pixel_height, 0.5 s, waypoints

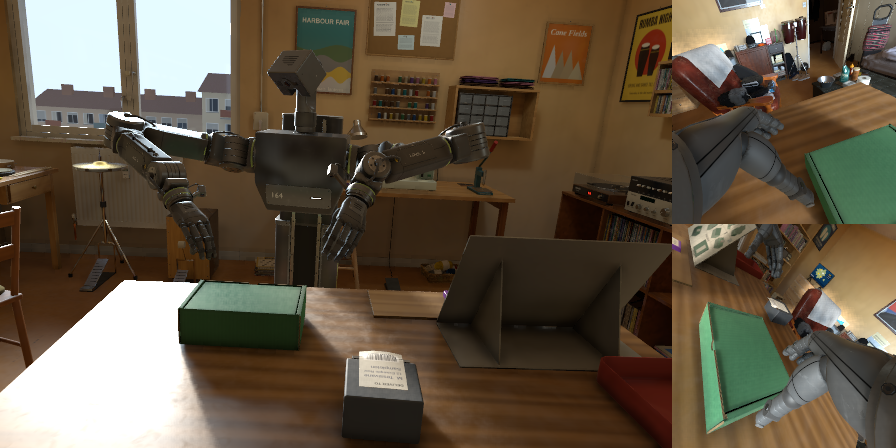R -281 330 969, 16 98 -11, 66 -19 -73, 81, tips 12 -8 104, 18 85 106, 4 86 105, -11 87 103, -23 86 87. L -4 282 909, -50 87 -3, -6 0 100, 81, tips 13 11 103, 17 -89 104, 3 -90 105, -11 -90 102, -24 -88 86. Base. Camera 494, 1 25 97, 100 -6 0

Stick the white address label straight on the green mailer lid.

R165265146481464483499t500497500i500504499m500503500r500503500l500502499 L326244214500500500500t500500500i500501500m500500500l500500500 B500500500
